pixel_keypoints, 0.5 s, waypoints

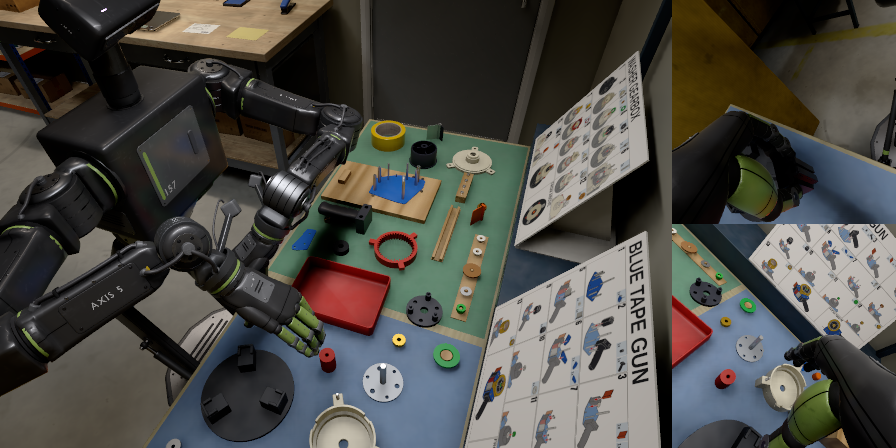R -84 166 703, 6 71 70, 97 12 -21, 96, tips 15 -12 123, 21 106 124, 4 106 125, -13 107 122, -28 104 102. L -166 124 852, 7 71 70, 85 -41 33, 27, tips 15 -25 124, 24 -67 125, 6 -68 125, -10 -42 56, -22 -42 51. Base. Camera 799, -7 -71 -70

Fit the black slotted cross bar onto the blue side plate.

R434584500413644500481663500t500500500i500500500m500500500r500500500l500500500 L420475488437535492427552488t502479494i498511497m500509497r500499500l500500499 B500500500
